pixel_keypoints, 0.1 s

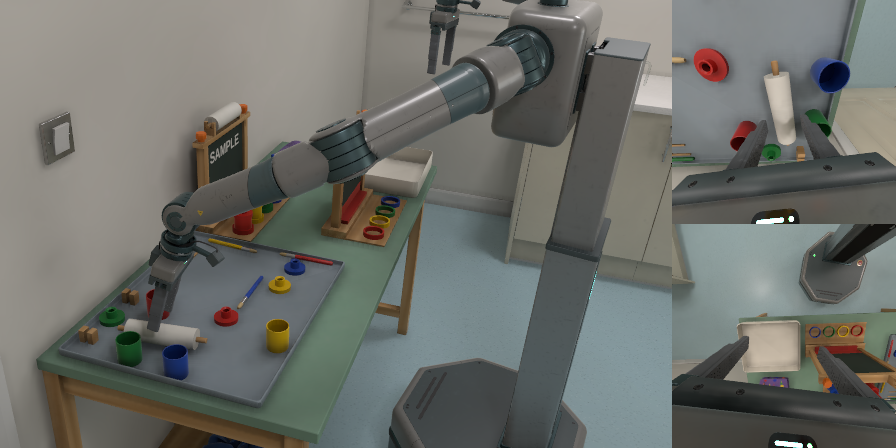R 323 -495 2059, -6 89 46, -46 39 -80, 128. L -372 193 1402, -31 82 47, -16 45 -88, 62. Base. Camera 1671, 6 -89 -46

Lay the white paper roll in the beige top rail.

R607204500 L336566501318650501333617501 B500500500
